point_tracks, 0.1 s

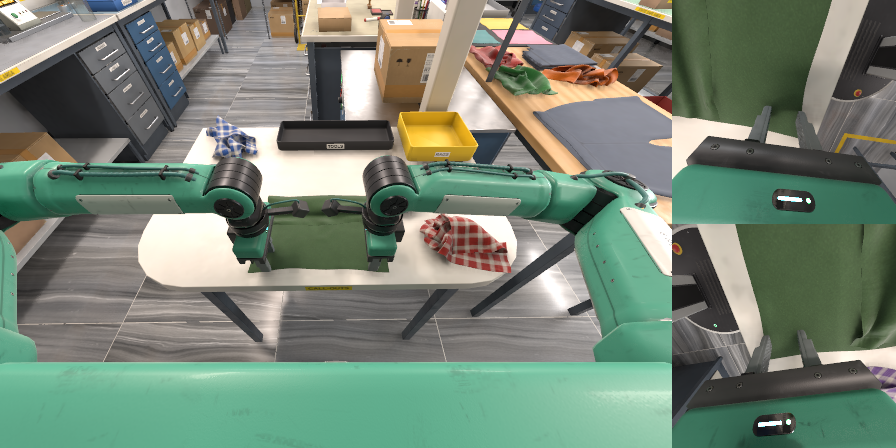R 79 71 538, 0 61 79, -1 -79 61, 39. L -150 73 536, 1 61 80, 0 80 -61, 37. Base. Head 0 52. Camera 482, 0 -61 -79
0: (379.0, 221.4, 0.443)
1: (372.6, 267.4, 0.520)
2: (370.0, 244.0, 0.556)
10: (250.7, 223.1, 0.441)
11: (263.9, 268.4, 0.519)
12: (268.2, 245.3, 0.553)
base: (0.000, 0.000, 0.000)
head: (-0.001, 0.908)

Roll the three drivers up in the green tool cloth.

0: (378.6, 222.7, 0.446)
1: (372.3, 267.7, 0.524)
2: (369.8, 245.5, 0.558)
10: (250.9, 223.9, 0.442)
11: (264.0, 268.9, 0.520)
12: (268.3, 245.8, 0.555)
